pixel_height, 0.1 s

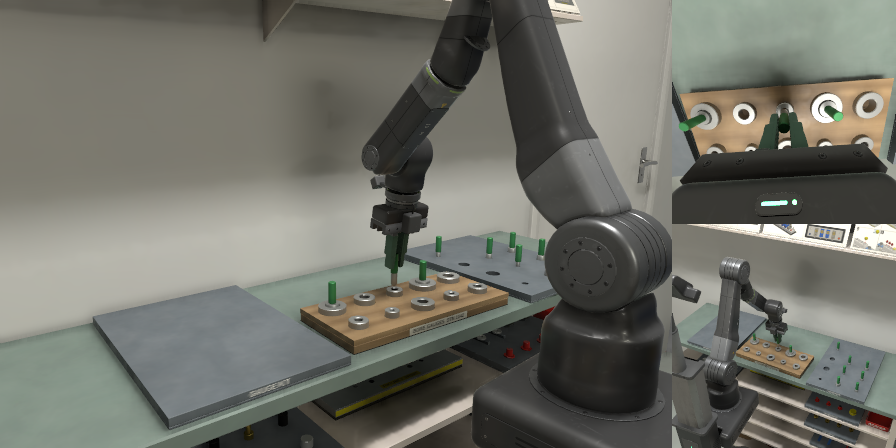R 120 324 1055, -8 99 11, 82 0 58, 14. Base. Camera 420, 0 23 97, 100 0 0

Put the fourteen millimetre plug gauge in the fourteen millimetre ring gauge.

R394262092500500500486 B500500500
